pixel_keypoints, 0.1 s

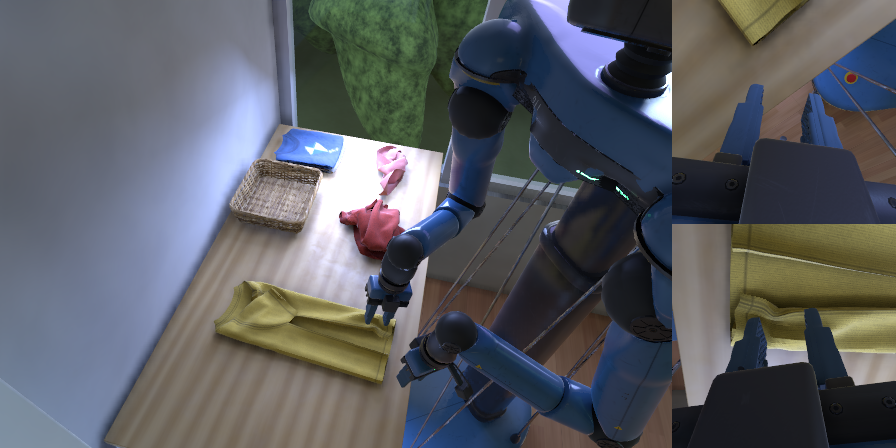R 99 225 1085, -20 75 63, -98 -11 -18, 35. L 166 336 996, -25 62 75, 89 -17 43, 35. Base. Camera 1036, 3 -66 -75

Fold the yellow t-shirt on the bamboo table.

R561596497557644499535646494 L598697497586724497565735498 B500500500
